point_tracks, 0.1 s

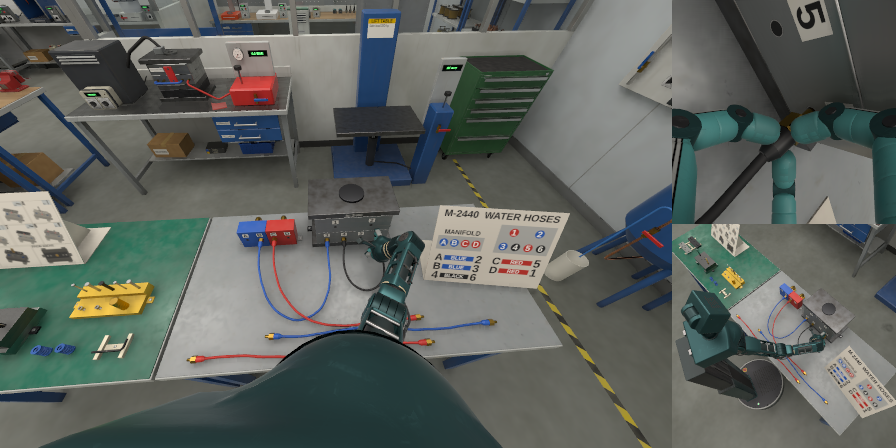R 167 78 922, -3 -12 99, 78 -62 -5, 16, tips 0 -12 136, 13 7 135, -19 11 136. Base. Camera 819, 0 -63 -78
0: (382.7, 248.9, 0.803)
1: (372.1, 244.7, 0.923)
2: (379.1, 239.2, 0.921)
3: (0.000, -0.012, 0.136)
4: (0.013, 0.007, 0.135)
5: (-0.019, 0.011, 0.136)
base: (0.000, 0.000, 0.000)

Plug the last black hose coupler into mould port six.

0: (382.5, 247.7, 0.805)
1: (373.4, 242.6, 0.925)
2: (377.6, 239.4, 0.924)
3: (0.000, -0.006, 0.132)
4: (0.012, 0.008, 0.135)
5: (-0.009, 0.001, 0.128)
